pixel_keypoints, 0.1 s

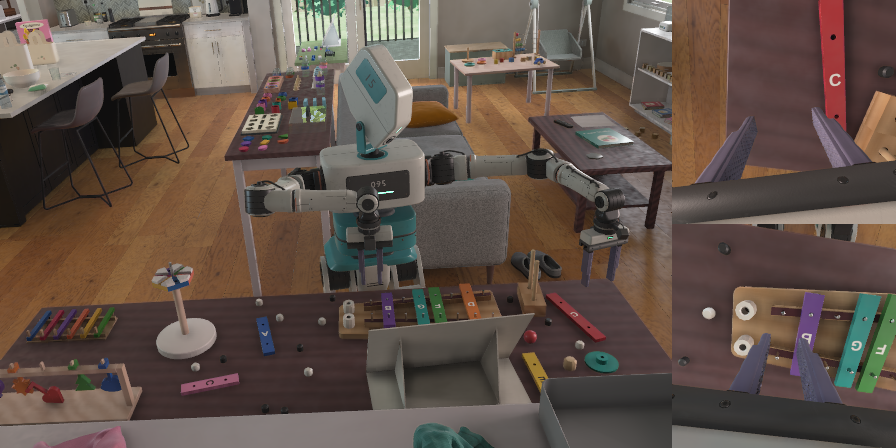R 105 163 1762, 7 89 45, 100 -5 -5, 36. L 780 163 1776, 7 89 45, -96 18 -21, 75. Base. Camera 1830, -7 -89 -45

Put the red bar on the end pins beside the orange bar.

R533528500 L753540488737596489759588487 B500500500
